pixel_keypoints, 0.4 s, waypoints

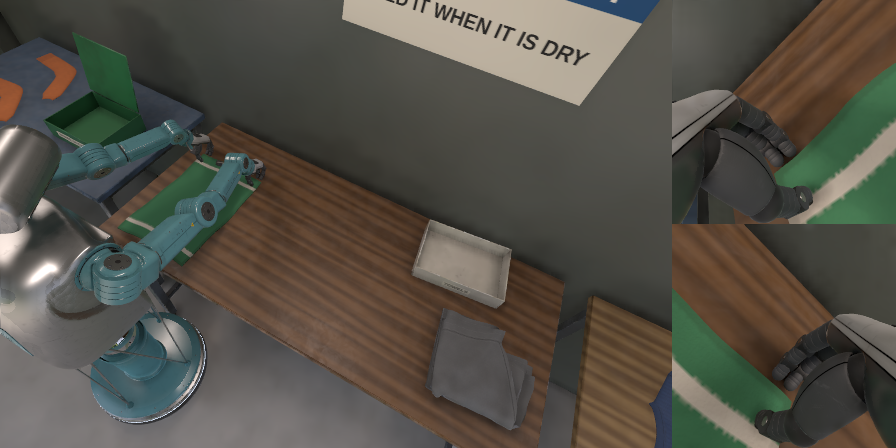R -333 -180 1499, -10 58 80, 46 -69 56, 33, tips 15 24 124, 21 71 125, 4 71 125. L -556 -288 1548, -11 58 80, -46 69 -56, 32, tips 15 -24 124, 21 -71 125, 4 -71 125. Base. Camera 1166, 10 -57 -81

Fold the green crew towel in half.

R416403500415439502421430497t500504500i500495500m500494500 L364366500366402504371395496t502479494i499514497m500508498 B500500500
